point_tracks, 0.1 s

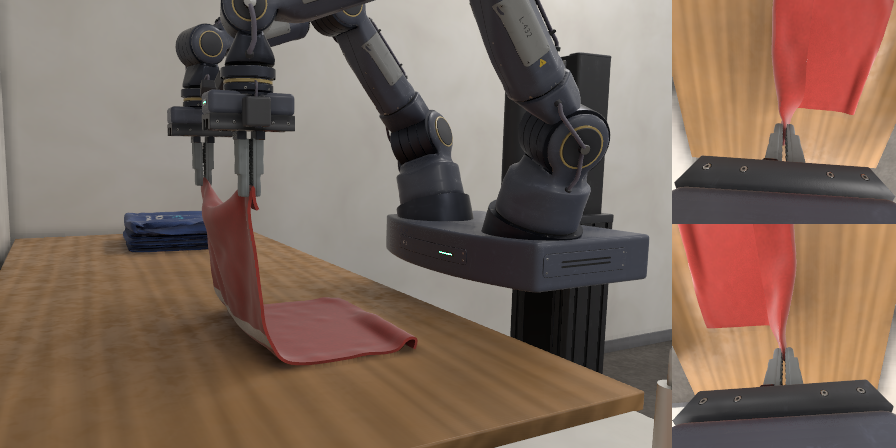R -231 -79 1009, -1 99 12, -91 4 -42, 4. L -113 -48 757, -1 99 12, 91 -4 42, 4. Base. Camera 1086, 1 -99 -12
0: (201.2, 107.8, 0.995)
1: (209.2, 177.8, 1.014)
2: (195.5, 177.9, 1.004)
10: (247.4, 92.8, 0.743)
11: (257.1, 186.3, 0.762)
12: (239.2, 186.5, 0.752)
base: (0.000, 0.000, 0.000)

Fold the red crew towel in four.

0: (201.3, 107.7, 0.995)
1: (208.2, 177.7, 1.013)
2: (196.7, 177.7, 1.005)
10: (247.4, 92.8, 0.743)
11: (255.6, 186.3, 0.761)
12: (240.7, 186.5, 0.753)
